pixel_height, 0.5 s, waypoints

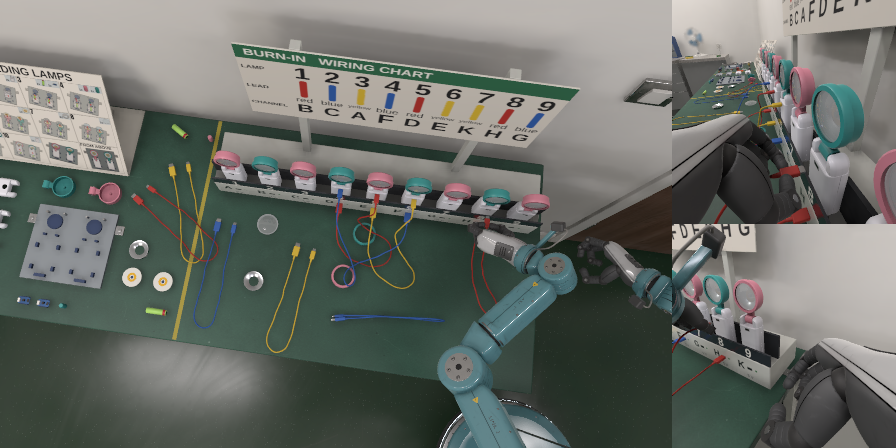R 572 1227 213, -62 79 -1, -3 0 100, 12, tips 18 28 107, 18 66 108, 6 44 74. L 360 1224 306, 1 78 62, 100 3 -6, 1, tips 17 -35 106, 18 -56 109, 6 -45 63. Base. Camera 1357, 1 97 24, 100 -1 0

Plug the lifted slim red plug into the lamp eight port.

R577263129501500500501t499499499i500500500m500500500 L485218134499498498499t503481488i505520486m500500500 B500500500
